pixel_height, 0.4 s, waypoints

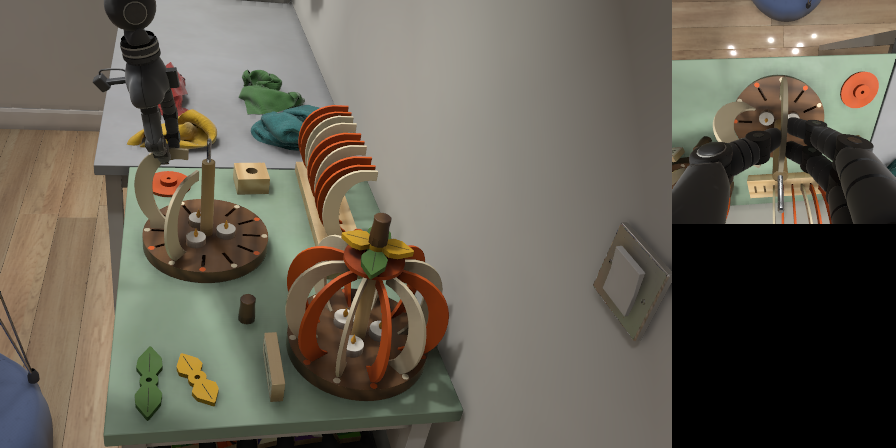R -225 625 1076, 17 98 7, -10 -6 99, 0, tips 0 -12 175, 15 10 177, -15 9 177. Base. Camera 830, 8 57 82, 99 -13 0

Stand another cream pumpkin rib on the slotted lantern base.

R164150203500498500501t500523488i500482492m500481491 B500500500
